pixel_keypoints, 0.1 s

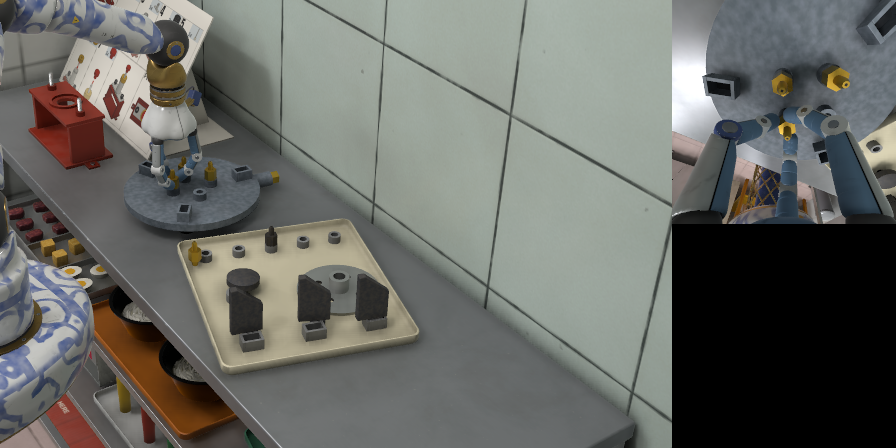R -288 -82 1955, -5 85 53, 61 44 -66, 18, tips 0 -15 146, 17 -2 145, -11 16 145. Base. Camera 1040, 4 -85 -53

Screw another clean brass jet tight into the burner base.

R333337500329421501342436498t500494500i503507500m493499501 B500500500
